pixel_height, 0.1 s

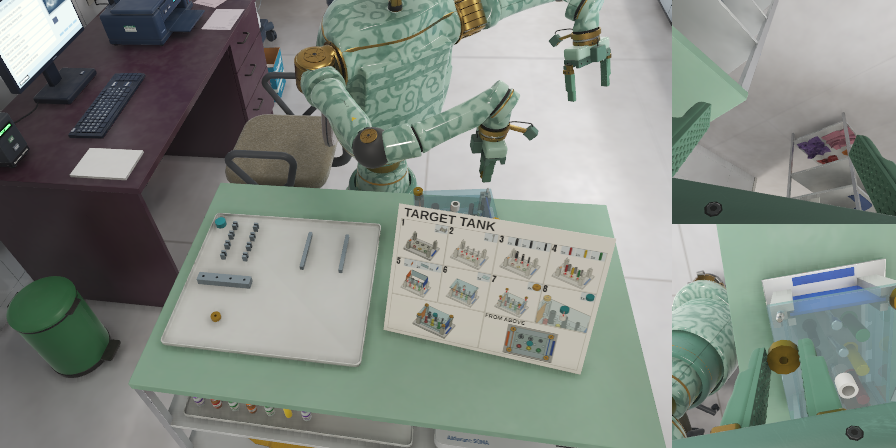R 298 894 981, -1 100 1, 2 1 -100, 24. L 603 825 1210, 19 92 -34, 87 0 49, 110. Base. Camera 1056, -6 73 68, 100 8 0

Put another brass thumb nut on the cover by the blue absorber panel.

R489173156499500499476 L588088231 B500500500
